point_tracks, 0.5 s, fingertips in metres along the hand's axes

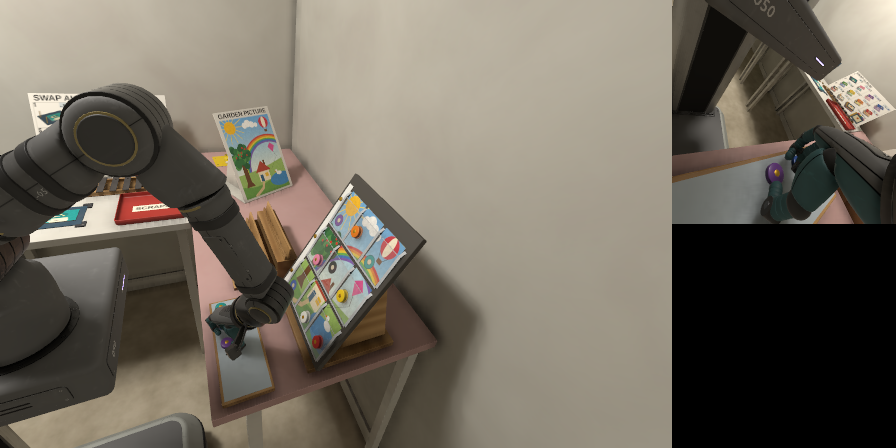R -228 243 654, -12 82 56, -84 -38 38, 20, tips 13 17 90, 14 62 91, 6 36 62. Base. Camera 611, 11 -82 -56
0: (221.1, 300.2, 0.587)
1: (232.5, 344.6, 0.646)
2: (219.0, 334.7, 0.661)
3 thumb: (0.013, 0.017, 0.090)
4 index: (0.014, 0.062, 0.091)
5 middle: (0.006, 0.036, 0.062)
base: (0.000, 0.000, 0.000)

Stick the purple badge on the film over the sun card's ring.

0: (222.2, 304.8, 0.594)
1: (232.3, 346.9, 0.656)
2: (221.7, 339.0, 0.668)
3 thumb: (0.014, 0.022, 0.090)
4 index: (0.014, 0.055, 0.091)
5 middle: (0.006, 0.037, 0.062)
